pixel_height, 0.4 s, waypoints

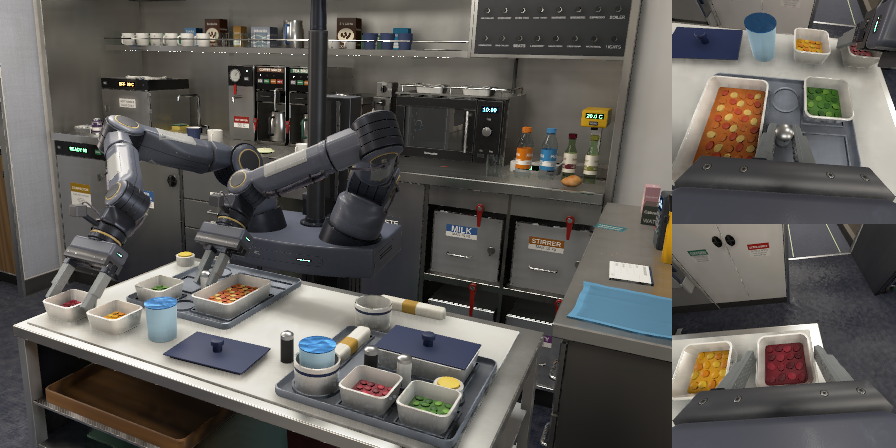R -491 451 1073, -33 71 -63, -89 0 46, 84. L -257 448 1179, -31 74 -59, -88 0 47, 21. Base. Camera 491, 1 26 96, 100 -2 0

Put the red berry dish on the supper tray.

R070298040500500500486 L205279043500500500510
